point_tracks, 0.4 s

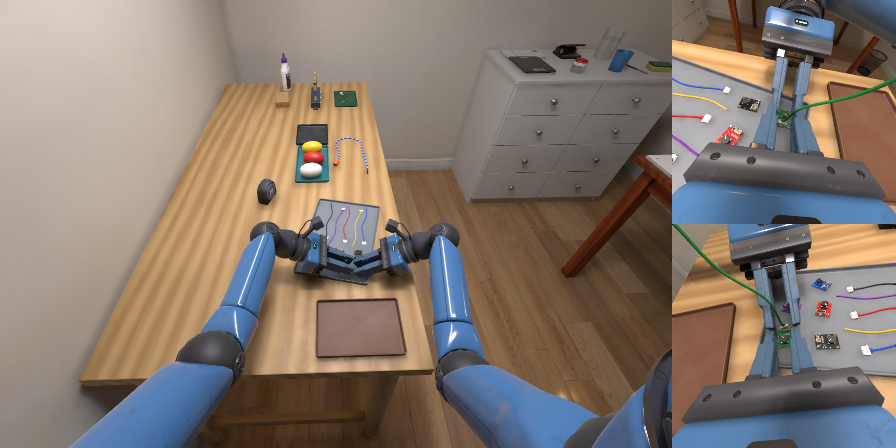R 62 114 845, -86 36 36, -1 -72 70, 21. L 31 105 839, 88 33 35, 1 71 -70, 22. Camera 707, 0 -70 -72
0: (401.3, 251.3, 0.801)
1: (359.1, 273.0, 0.831)
2: (358.2, 260.3, 0.859)
10: (305.0, 249.4, 0.797)
11: (347.2, 269.9, 0.824)
12: (346.6, 256.9, 0.854)

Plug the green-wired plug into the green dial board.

0: (401.3, 251.4, 0.802)
1: (358.9, 269.7, 0.838)
2: (358.4, 263.5, 0.852)
10: (305.3, 249.8, 0.799)
11: (347.2, 266.8, 0.834)
12: (347.0, 260.6, 0.848)
